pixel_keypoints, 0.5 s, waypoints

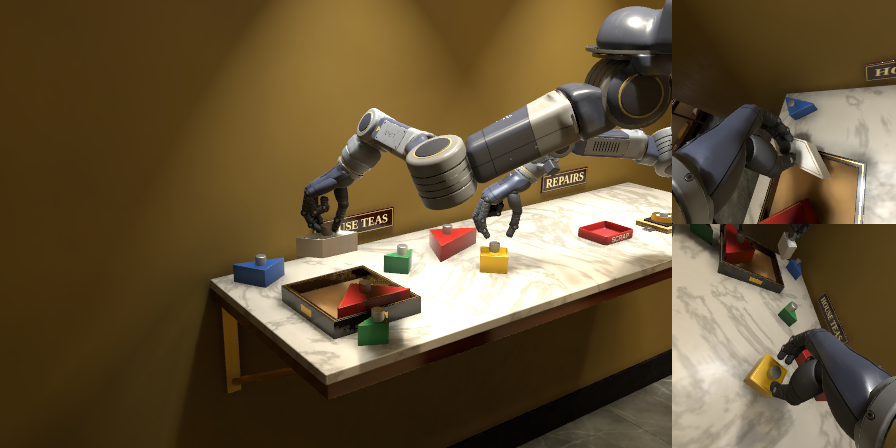R 366 17 1600, 1 95 31, -100 0 5, 37, tips 15 21 124, 24 72 125, 6 73 125, -10 40 66, -21 39 60. L -20 3 1462, 1 95 32, 96 8 -27, 15, tips 15 -29 124, 24 -59 125, 7 -61 125, -10 -42 56, -22 -42 51. Base. Camera 615, -1 -95 -31

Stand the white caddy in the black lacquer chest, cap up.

R663433500671510500649510500t500499500i500501501m500500500r500500500l501500500 L485453491491537492480537489t502481494i498511496m499510496r500498500l501501501 B500500500
